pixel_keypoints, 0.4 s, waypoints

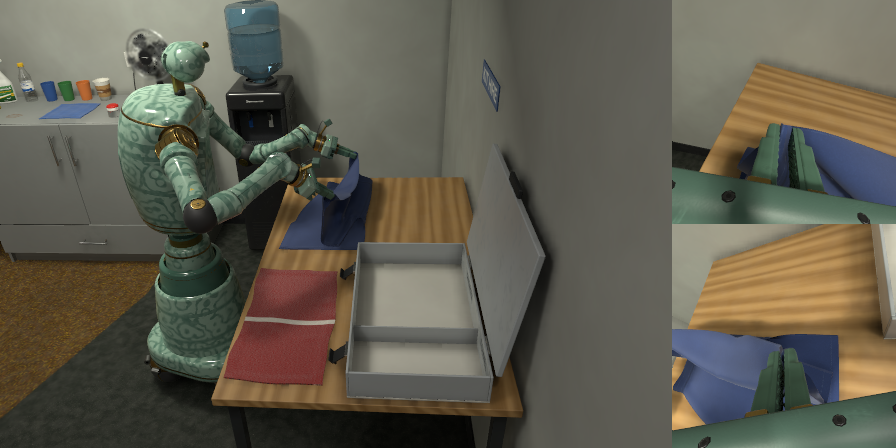R -21 -96 1717, 71 36 60, 22 69 -69, 4. L 66 -268 2078, 94 32 11, -7 51 -86, 11. Base. Camera 997, -5 -86 -52

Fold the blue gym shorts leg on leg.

R477408489506429487507440482 L494372493523389495523386491 B500500500
